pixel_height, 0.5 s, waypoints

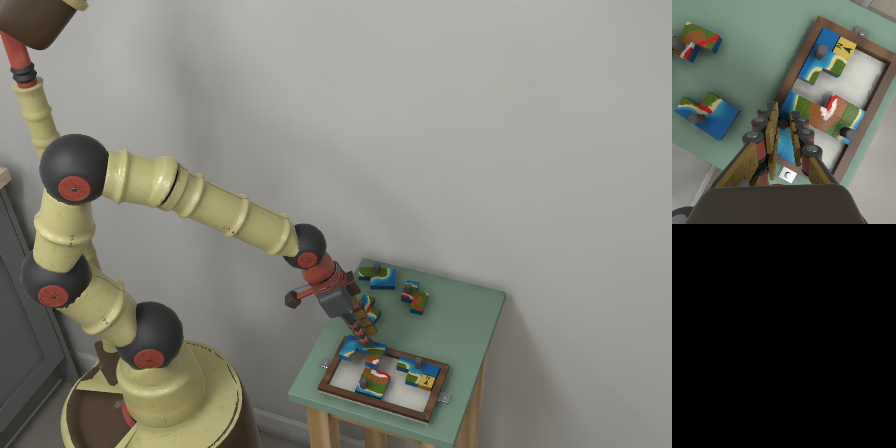R -2 1242 1109, 37 93 5, 13 0 -99, 13. Camera 1313, -3 65 76, 100 5 0

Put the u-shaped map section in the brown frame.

R364338057500500500487
